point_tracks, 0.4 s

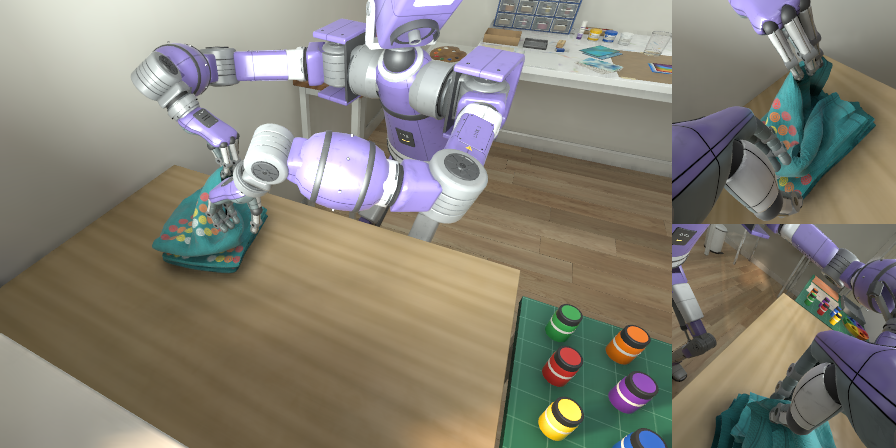R -235 -126 832, 6 75 66, 92 22 -33, 0, tips 14 33 124, 21 48 125, 5 49 127, -13 47 122. L -183 -1 742, 1 74 67, 89 30 -34, 33, tips 15 -23 124, 21 -71 125, 4 -71 125, -13 -72 121. Base. Camera 1404, -1 -74 -67
0: (214.4, 115.4, 0.753)
1: (225.2, 165.3, 0.836)
2: (232.7, 166.9, 0.829)
3: (0.014, 0.033, 0.124)
4: (0.021, 0.048, 0.125)
5: (0.005, 0.049, 0.127)
6: (-0.013, 0.047, 0.122)
10: (230.5, 172.1, 0.661)
11: (253.5, 226.6, 0.733)
12: (231.8, 218.6, 0.751)
13: (0.015, -0.023, 0.124)
14: (0.021, -0.071, 0.125)
15: (0.004, -0.071, 0.125)
16: (-0.013, -0.072, 0.121)
base: (0.000, 0.000, 0.000)

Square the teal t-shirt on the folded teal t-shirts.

0: (214.4, 115.3, 0.752)
1: (225.3, 165.2, 0.835)
2: (232.7, 166.8, 0.829)
3: (0.020, 0.069, 0.108)
4: (0.018, 0.029, 0.115)
5: (0.005, 0.037, 0.120)
6: (-0.013, 0.048, 0.122)
10: (222.8, 172.8, 0.668)
11: (245.3, 227.2, 0.739)
12: (225.7, 217.8, 0.760)
15: (0.004, -0.070, 0.125)
